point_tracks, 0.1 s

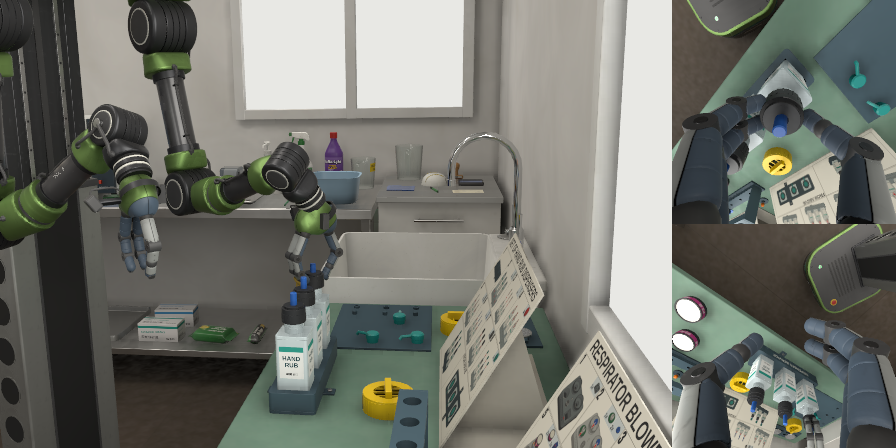R -324 69 1218, 2 98 21, -57 -16 80, 41, tips 0 -30 145, 12 29 147, -12 28 146. L -44 103 1484, -3 98 20, 85 -8 52, 34, tips 0 25 145, 12 -25 147, -12 -25 146. Base. Camera 592, -2 -98 -20
0: (136.9, 193.8, 1.193)
1: (149.2, 267.8, 1.193)
2: (136.0, 260.4, 1.243)
3: (0.000, -0.030, 0.145)
4: (0.012, 0.029, 0.147)
5: (-0.012, 0.028, 0.146)
10: (315.0, 215.6, 1.460)
11: (324.6, 271.5, 1.498)
12: (301.9, 274.5, 1.470)
13: (0.000, 0.025, 0.145)
14: (0.012, -0.025, 0.147)
15: (-0.012, -0.025, 0.146)
base: (0.000, 0.000, 0.000)

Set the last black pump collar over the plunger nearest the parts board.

0: (136.9, 193.8, 1.193)
1: (149.1, 267.8, 1.193)
2: (136.0, 260.5, 1.243)
5: (-0.012, 0.029, 0.146)
10: (315.0, 218.3, 1.459)
11: (322.3, 275.0, 1.490)
12: (304.4, 276.0, 1.479)
13: (0.000, 0.013, 0.142)
14: (0.012, -0.016, 0.145)
15: (-0.012, -0.016, 0.143)
